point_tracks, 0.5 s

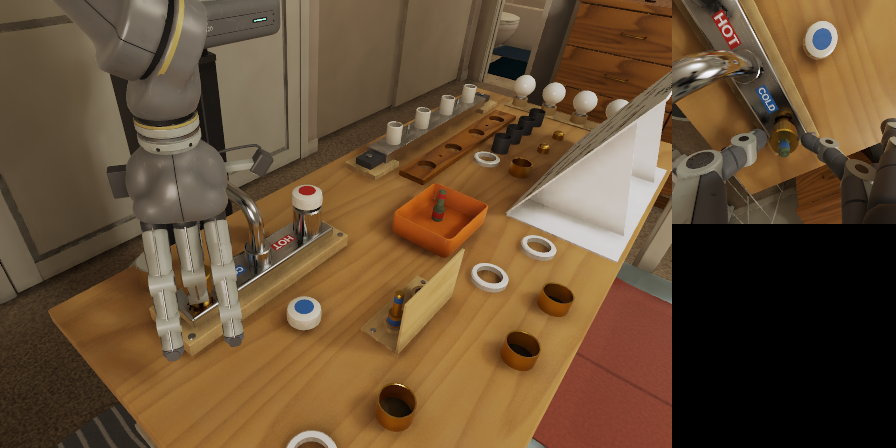R -174 57 554, -5 80 60, 32 58 -75, 43, tips 0 -34 176, 30 118 162, 0 32 178, -30 120 161. Base. Camera 468, 4 -80 -60
0: (178.8, 186.7, 0.483)
1: (192.5, 253.1, 0.578)
2: (196.7, 286.4, 0.531)
3: (0.000, -0.034, 0.176)
4: (0.030, 0.118, 0.162)
5: (0.000, 0.032, 0.178)
6: (-0.030, 0.120, 0.161)
base: (0.000, 0.000, 0.000)

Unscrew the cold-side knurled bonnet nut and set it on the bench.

0: (178.2, 186.5, 0.482)
1: (214.0, 256.0, 0.575)
2: (172.5, 282.7, 0.534)
4: (0.030, 0.124, 0.157)
5: (0.000, 0.033, 0.178)
6: (-0.030, 0.125, 0.157)
